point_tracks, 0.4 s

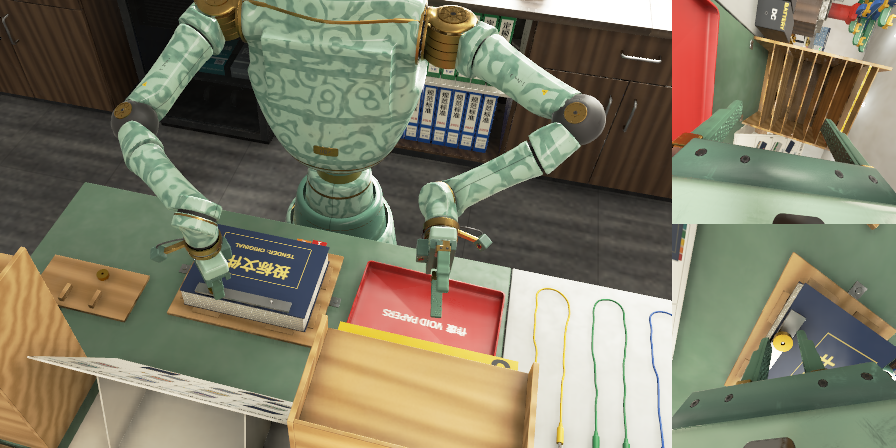R -245 123 1314, 1 66 75, -49 -65 58, 36. L 187 136 1182, -10 87 -48, -4 -49 -87, 110. Base. Camera 1147, 0 -66 -75
0: (203.8, 246.8, 1.223)
1: (218.8, 294.4, 1.297)
2: (208.1, 274.5, 1.330)
10: (440.0, 239.5, 1.240)
11: (441.8, 283.3, 1.125)
12: (434.9, 311.3, 1.238)
base: (0.000, 0.000, 0.000)

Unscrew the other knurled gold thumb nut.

0: (203.6, 247.1, 1.222)
1: (205.5, 295.1, 1.296)
2: (220.5, 274.4, 1.329)
10: (440.0, 239.5, 1.240)
11: (441.8, 283.2, 1.125)
12: (434.9, 311.3, 1.238)
